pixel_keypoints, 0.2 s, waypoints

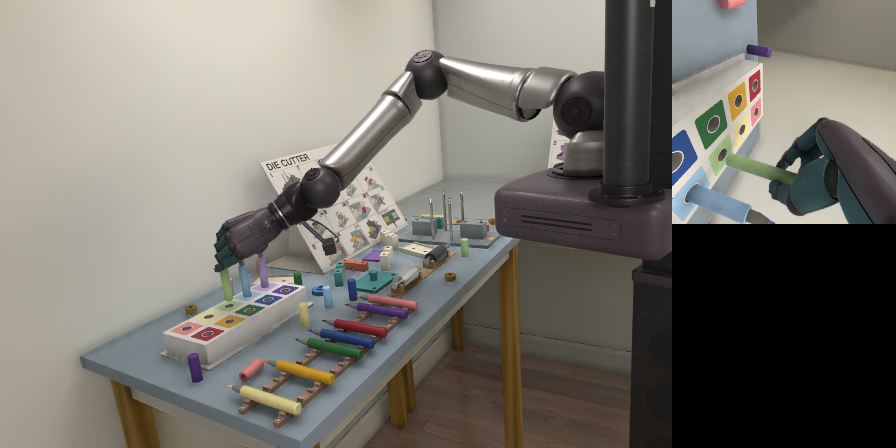R -214 78 978, -67 49 56, -49 27 -83, 4, tips 15 33 124, 16 59 126, 7 45 63, -10 43 56, -22 41 51. Base. Camera 420, -11 -96 -25

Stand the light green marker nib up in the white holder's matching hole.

R424516501391559498385565503t502512496i502488496m500500500r500500500l501499501
